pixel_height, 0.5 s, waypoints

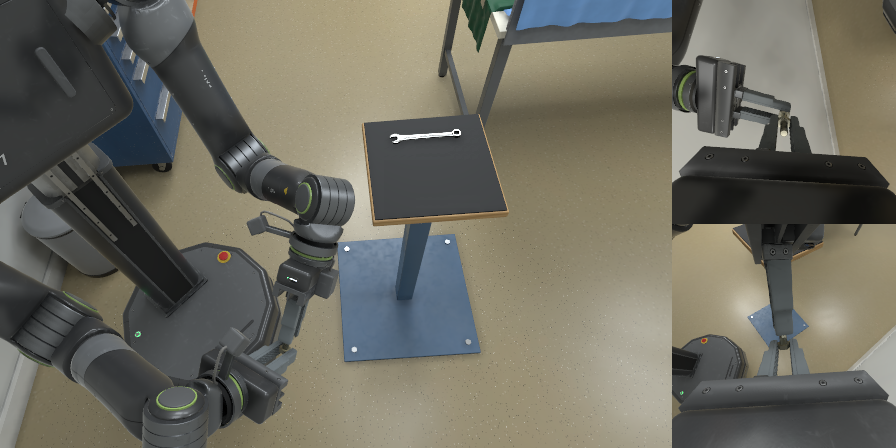R -118 667 174, 42 71 56, 86 -11 -50, 16. L -104 645 201, -30 69 -66, 25 72 64, 16. Camera 824, -5 86 51, 100 5 0

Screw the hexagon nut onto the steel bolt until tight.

R282352157500500500485 L289330180490523478515
